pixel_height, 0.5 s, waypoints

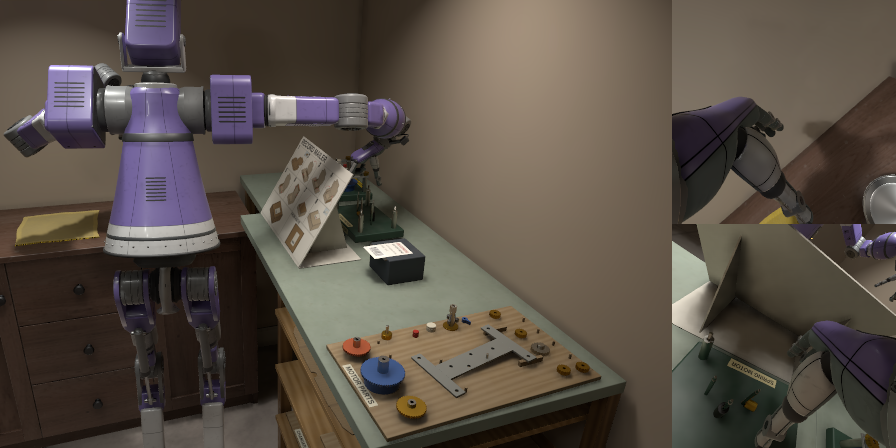R 109 577 1691, -3 100 0, -96 -2 -27, 71, tips 15 -12 123, 15 105 124, 6 44 75, -10 40 66. L -702 481 1844, 0 100 0, 18 0 -98, 96, tips 15 12 123, 21 -106 124, 4 -106 125, -13 -107 122. Base. Camera 725, 2 39 92, 100 -4 0

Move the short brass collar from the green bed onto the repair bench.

R360196101506498499467t500522501i500472501m500500500r500500500 L123131245 B500500500
